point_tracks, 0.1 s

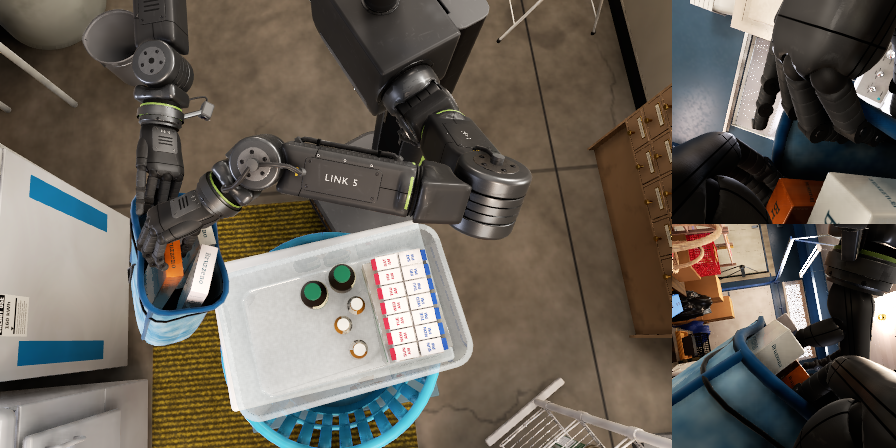R -271 -30 728, -39 81 44, 45 58 -68, 12, tips 15 22 106, 18 44 103, 4 49 102, -12 56 101, -29 100 76. L -240 39 680, -31 72 62, 89 -1 46, 18, tips 13 -21 105, 18 -52 106, 4 -52 105, -10 -51 102, -23 -48 92. Camera 2136, -1 -23 -97
0: (176.7, 133.5, 0.675)
1: (155.7, 197.8, 0.738)
2: (159.8, 209.5, 0.717)
3: (0.015, 0.022, 0.106)
4: (0.018, 0.044, 0.103)
5: (0.004, 0.049, 0.102)
6: (-0.012, 0.056, 0.101)
7: (-0.029, 0.100, 0.076)
10: (175.3, 185.6, 0.606)
11: (180.9, 249.8, 0.689)
12: (152.5, 250.8, 0.672)
13: (0.013, -0.021, 0.105)
14: (0.018, -0.052, 0.106)
15: (0.004, -0.052, 0.105)
16: (-0.010, -0.051, 0.102)
17: (-0.023, -0.048, 0.092)

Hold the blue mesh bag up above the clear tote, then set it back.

0: (176.6, 133.5, 0.675)
1: (156.3, 200.1, 0.734)
2: (158.8, 207.4, 0.720)
3: (0.015, 0.036, 0.102)
4: (0.018, 0.043, 0.103)
5: (0.003, 0.045, 0.099)
6: (-0.011, 0.053, 0.099)
10: (175.6, 186.2, 0.606)
11: (176.0, 250.5, 0.686)
12: (158.1, 251.2, 0.675)
13: (0.013, -0.026, 0.104)
14: (0.018, -0.049, 0.105)
15: (0.004, -0.050, 0.104)
16: (-0.010, -0.050, 0.102)
